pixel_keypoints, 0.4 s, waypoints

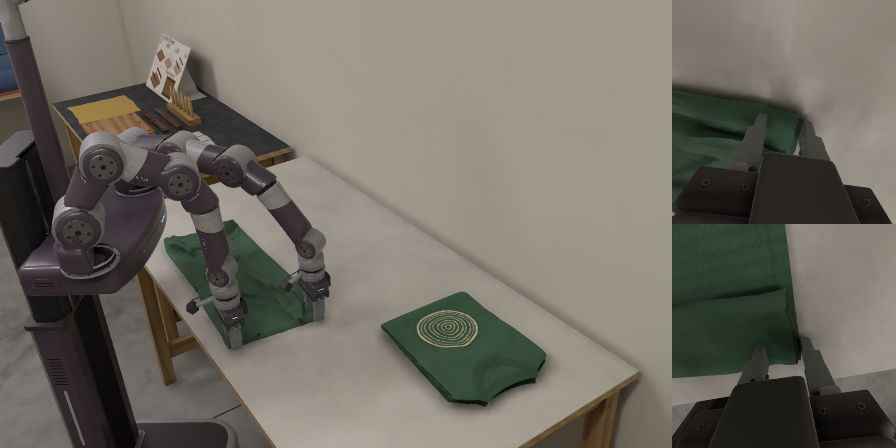R -269 301 1750, 4 84 54, 46 47 -76, 42. L -59 239 1833, 3 84 54, 48 46 -75, 42. Base. Camera 1137, -6 -86 -50

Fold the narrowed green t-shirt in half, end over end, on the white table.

R391618500393661498400679502 L476577501482638503474622499 B500500500
